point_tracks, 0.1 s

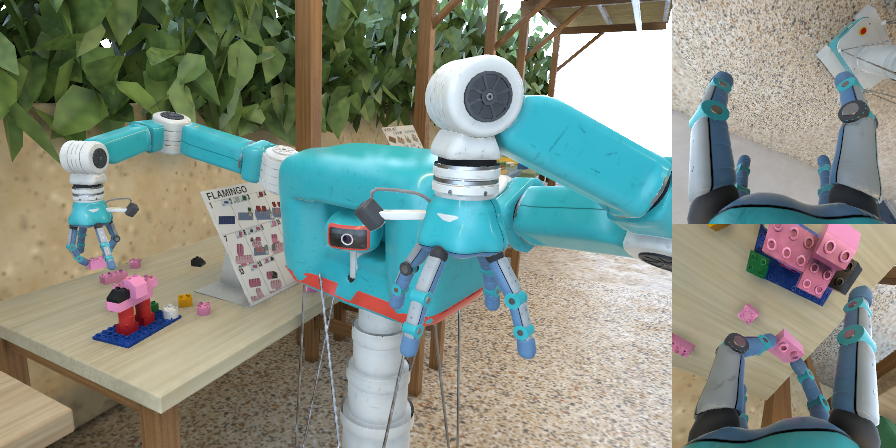R -514 72 1073, -2 97 24, -69 16 -71, 27, tips 0 -20 123, 84 0 118, 0 20 123, -80 0 120. L 117 95 496, -1 97 24, -70 -18 69, 126, tips 0 73 123, 73 0 123, 0 -73 123, -73 0 123. Base. Camera 482, 1 -97 -24
0: (88.4, 201.8, 1.044)
1: (105.0, 254.8, 1.089)
2: (82.6, 259.3, 1.057)
3: (0.000, -0.020, 0.123)
4: (0.084, 0.000, 0.118)
5: (0.000, 0.020, 0.123)
6: (-0.080, 0.000, 0.120)
10: (463.0, 199.8, 0.467)
11: (396.2, 298.3, 0.547)
12: (525.4, 345.1, 0.445)
13: (0.000, 0.073, 0.123)
14: (0.073, 0.000, 0.123)
15: (0.000, -0.073, 0.123)
16: (-0.073, 0.000, 0.123)
base: (0.000, 0.000, 0.000)

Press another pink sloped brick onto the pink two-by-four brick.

0: (102.6, 199.7, 1.022)
1: (115.0, 254.3, 1.064)
2: (101.3, 258.1, 1.038)
3: (0.000, -0.010, 0.118)
4: (0.085, 0.000, 0.118)
5: (0.000, 0.006, 0.116)
6: (-0.076, 0.000, 0.121)
10: (463.2, 199.6, 0.467)
11: (396.3, 298.2, 0.547)
12: (525.6, 344.9, 0.446)
